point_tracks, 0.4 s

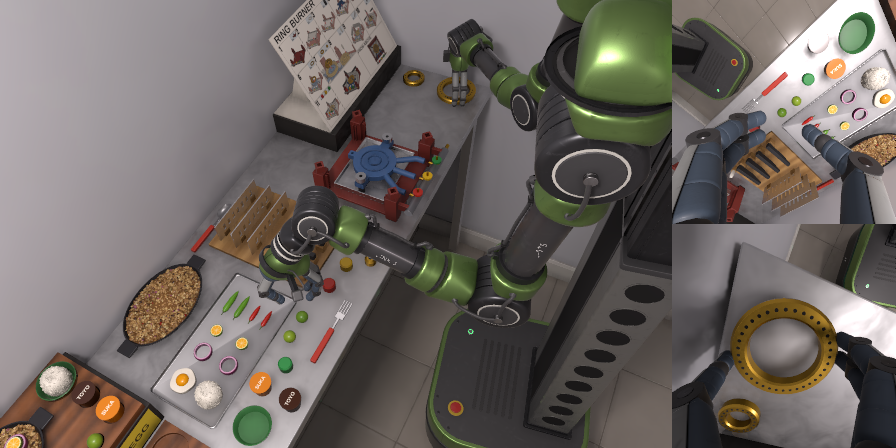R 363 -411 1672, 10 59 80, -4 80 -59, 107, tips 0 -63 146, 12 61 147, -12 62 147. L -81 136 1080, 9 59 80, -96 26 -9, 39, tips 0 28 145, 12 -28 146, -12 -27 147. Base. Camera 2011, -9 -59 -80
0: (458.8, 53.3, 1.576)
1: (453.6, 73.1, 1.709)
2: (457.5, 100.9, 1.634)
3: (0.000, -0.063, 0.146)
4: (0.012, 0.061, 0.147)
5: (-0.012, 0.062, 0.147)
10: (283.1, 259.8, 0.984)
11: (278.5, 297.3, 1.077)
12: (307.7, 289.0, 1.082)
13: (0.000, 0.028, 0.145)
14: (0.012, -0.028, 0.146)
15: (-0.012, -0.027, 0.147)
base: (0.000, 0.000, 0.000)

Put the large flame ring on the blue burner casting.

0: (455.5, 38.3, 1.482)
1: (450.0, 62.0, 1.611)
2: (454.5, 87.6, 1.545)
3: (0.000, -0.033, 0.147)
4: (0.012, 0.035, 0.148)
5: (-0.012, 0.036, 0.148)
10: (283.1, 260.2, 0.983)
11: (278.5, 297.6, 1.077)
12: (307.8, 289.3, 1.082)
14: (0.012, -0.027, 0.147)
15: (-0.012, -0.028, 0.147)
